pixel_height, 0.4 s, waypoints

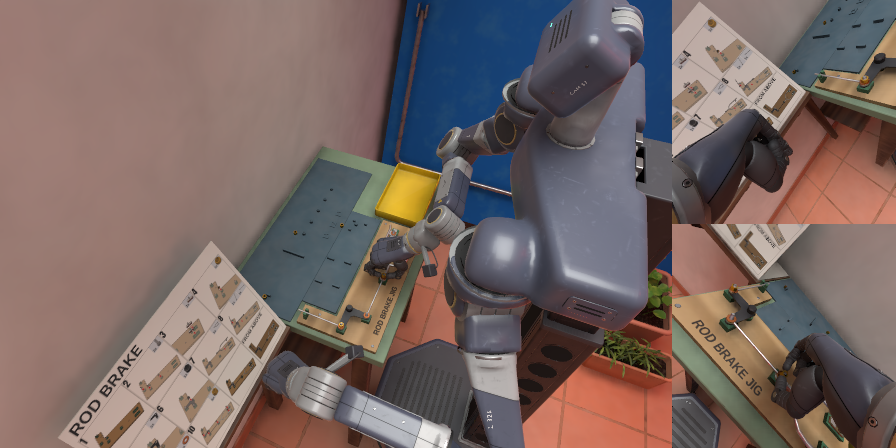R 116 978 654, -3 100 1, -99 -3 11, 4, tips 20 33 106, 18 59 108, 7 45 69, -10 41 62, -22 41 56. L -89 939 361, 0 100 0, 66 -1 -75, 0, tips 21 -44 80, 18 -47 124, 6 -44 74, -10 -40 66, -22 -39 60. Base. Camera 1005, 0 76 65, 100 0 0

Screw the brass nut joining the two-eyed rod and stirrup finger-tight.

R382275027500500500497t488502500i510496499m500500499r500500500l500500500 L294383066t500500500i500499500m500500500r500500500l500500500
